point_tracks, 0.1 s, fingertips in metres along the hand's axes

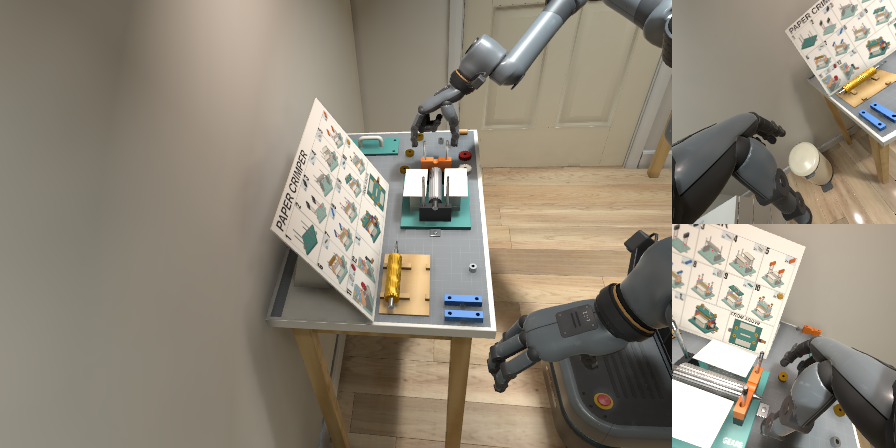R 241 -205 1177, 8 89 45, -95 -7 31, 52, tips 17 0 123, 28 93 125, 6 44 74, -13 40 66. L 277 184 641, 14 71 69, 99 -4 -16, 96, tips 17 13 122, 29 -106 123, 6 -107 125, -18 -107 121. Base. Camera 1609, -14 -71 -69
0: (434.2, 89.9, 1.123)
1: (448.5, 139.9, 1.166)
2: (418.7, 139.3, 1.188)
3 thumb: (0.017, 0.000, 0.123)
4 index: (0.028, 0.093, 0.125)
5 middle: (0.006, 0.044, 0.074)
6 ring: (-0.013, 0.040, 0.066)
10: (558.5, 308.2, 0.558)
11: (588.4, 360.8, 0.632)
12: (496.8, 360.3, 0.650)
13 thumb: (0.017, 0.013, 0.122)
14 index: (0.029, -0.106, 0.123)
15 middle: (0.006, -0.107, 0.125)
16 ring: (-0.018, -0.107, 0.121)
base: (0.000, 0.000, 0.000)

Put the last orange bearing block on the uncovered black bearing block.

0: (434.2, 89.8, 1.124)
1: (448.6, 139.8, 1.166)
2: (418.6, 139.2, 1.189)
4 index: (0.027, 0.093, 0.125)
10: (558.7, 307.9, 0.558)
11: (588.5, 360.6, 0.632)
12: (496.9, 360.1, 0.650)
base: (0.005, 0.000, 0.000)
